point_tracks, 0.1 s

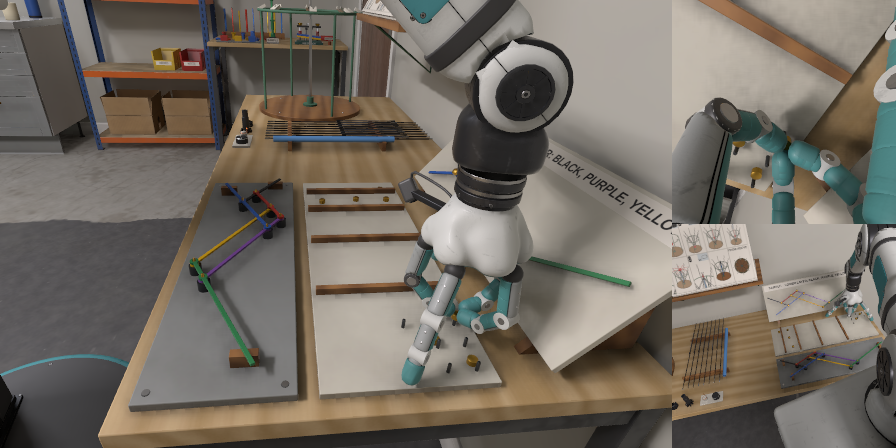R 136 104 445, -3 87 50, 94 19 -27, 5, tips 0 -10 132, 107 -35 135, 7 9 132, -7 8 132, -103 -33 137. Camera 320, 4 -87 -49
0: (478.1, 222.9, 0.385)
1: (443.8, 311.9, 0.449)
2: (466.9, 317.7, 0.442)
3: (0.000, -0.010, 0.132)
4: (0.107, -0.035, 0.135)
5: (0.007, 0.009, 0.132)
6: (-0.007, 0.008, 0.132)
7: (-0.103, -0.033, 0.137)

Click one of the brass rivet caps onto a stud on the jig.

0: (480.2, 210.5, 0.379)
1: (446.6, 303.1, 0.441)
2: (467.0, 308.1, 0.435)
3: (0.000, -0.009, 0.132)
4: (0.106, -0.035, 0.135)
5: (0.005, 0.007, 0.131)
6: (-0.005, 0.007, 0.131)
7: (-0.102, -0.033, 0.138)
